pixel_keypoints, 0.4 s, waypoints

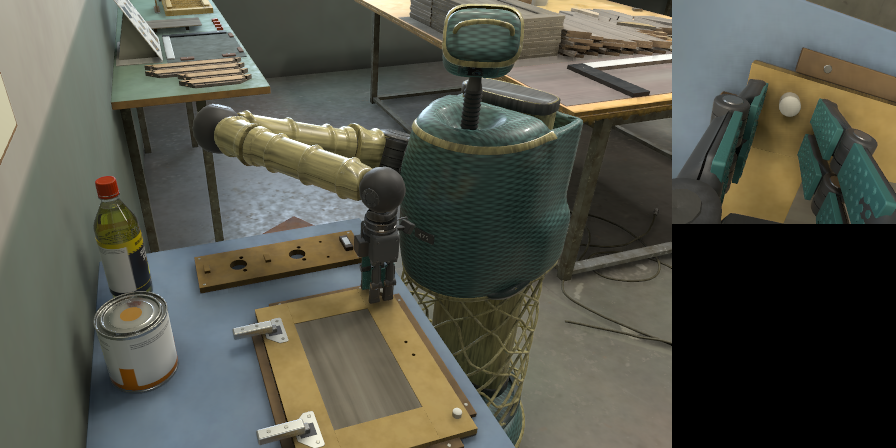R 86 132 1187, -1 85 52, 30 50 -81, 37. Base. Camera 778, 0 -85 -53

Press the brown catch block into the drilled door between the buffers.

R539498500529553511544589489 B500500500
